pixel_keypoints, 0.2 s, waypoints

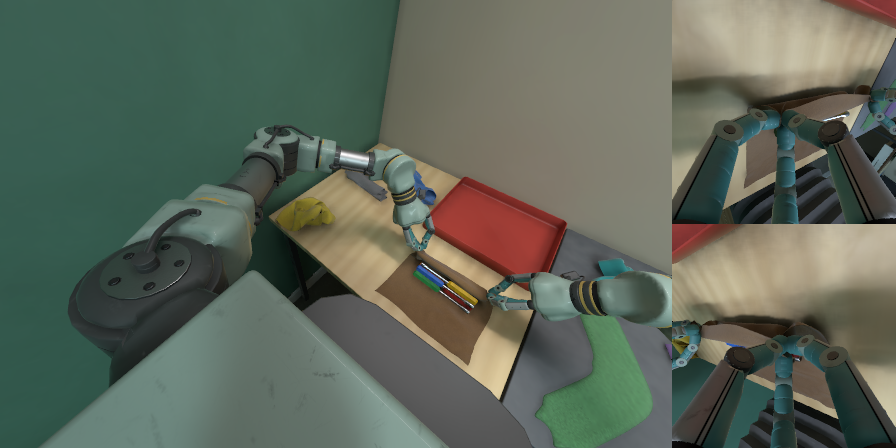R 391 171 548, -40 24 89, -6 96 -28, 1, tips 0 -3 148, 5 7 148, -13 7 145. L 241 60 639, 41 82 40, 90 -28 -35, 0, tips 0 5 147, 8 -8 147, -8 -2 144. Base. Camera 590, 0 -64 -77

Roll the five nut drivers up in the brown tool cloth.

R720608497656600495658608500t500512493i486488490m509495495 L570478498584530498580531496t500488494i486512491m507502496 B500500500
